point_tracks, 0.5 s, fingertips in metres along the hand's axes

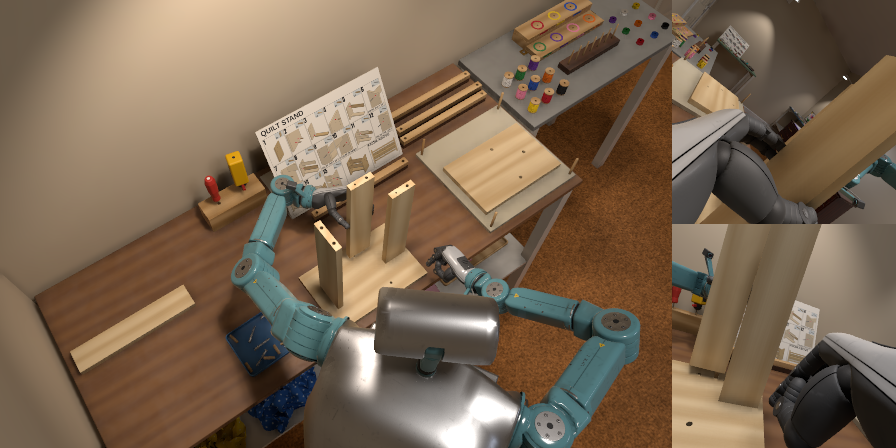R 253 107 1638, -53 16 83, -21 -98 6, 0, tips 21 44 81, 17 48 124, 6 44 74. L 57 -20 1600, 60 68 -43, -80 52 -31, 64, tips 15 -8 124, 20 -86 125, 4 -87 125. Base. Camera 2397, -2 -51 -86
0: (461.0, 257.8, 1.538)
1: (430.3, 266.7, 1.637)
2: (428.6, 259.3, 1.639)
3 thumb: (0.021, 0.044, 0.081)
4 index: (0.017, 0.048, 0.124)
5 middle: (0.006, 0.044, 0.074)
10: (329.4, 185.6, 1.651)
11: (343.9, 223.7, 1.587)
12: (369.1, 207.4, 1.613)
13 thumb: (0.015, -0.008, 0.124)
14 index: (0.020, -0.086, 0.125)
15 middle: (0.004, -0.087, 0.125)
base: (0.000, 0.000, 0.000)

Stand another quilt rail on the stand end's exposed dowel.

0: (461.0, 257.8, 1.538)
1: (430.3, 266.7, 1.637)
2: (428.7, 259.4, 1.638)
3 thumb: (0.022, 0.045, 0.081)
4 index: (0.017, 0.047, 0.124)
5 middle: (0.006, 0.043, 0.075)
10: (329.3, 184.9, 1.648)
11: (346.1, 221.7, 1.587)
12: (367.0, 208.3, 1.608)
13 thumb: (0.017, -0.031, 0.122)
14 index: (0.021, -0.071, 0.124)
15 middle: (0.004, -0.079, 0.124)
